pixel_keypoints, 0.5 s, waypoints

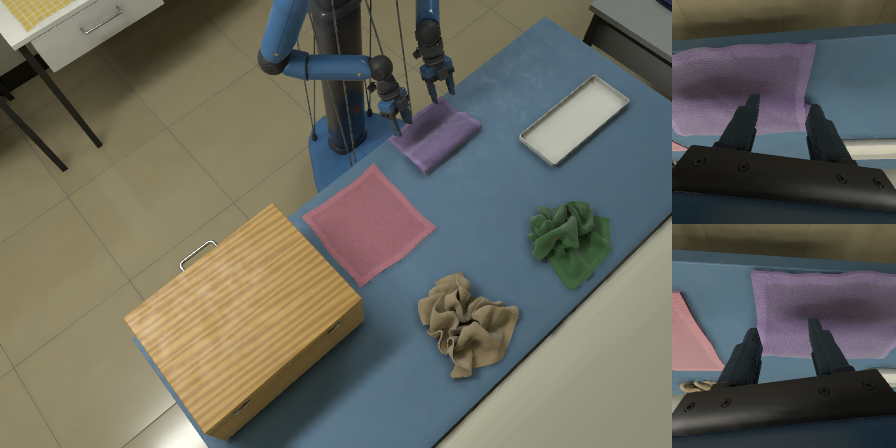R 214 -314 1836, 37 66 65, 59 -71 38, 53. L 352 -424 1878, 33 70 64, 88 -47 6, 53. Base. Camera 2425, -7 -43 -90

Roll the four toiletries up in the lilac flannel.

R561310482566368483573339493 L605260483623303484597313491 B500500500
